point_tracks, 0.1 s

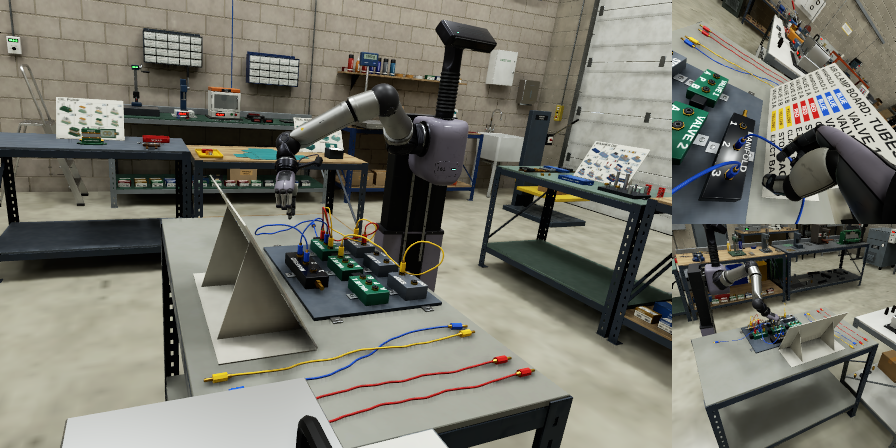R -121 -29 1253, 7 96 27, -13 28 -95, 12, tips 13 22 105, 13 56 105, 5 36 63, -8 34 55. Base. Camera 503, 8 -95 -29
0: (285.7, 168.3, 1.220)
1: (291.4, 210.9, 1.268)
2: (288.8, 213.8, 1.238)
3: (0.013, 0.022, 0.105)
4: (0.013, 0.056, 0.105)
5: (0.005, 0.036, 0.063)
6: (-0.008, 0.034, 0.055)
base: (0.000, 0.000, 0.000)

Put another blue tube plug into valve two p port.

0: (285.4, 166.1, 1.219)
1: (291.4, 208.9, 1.266)
2: (288.8, 211.7, 1.236)
3: (0.013, 0.023, 0.105)
5: (0.005, 0.036, 0.062)
6: (-0.008, 0.034, 0.056)
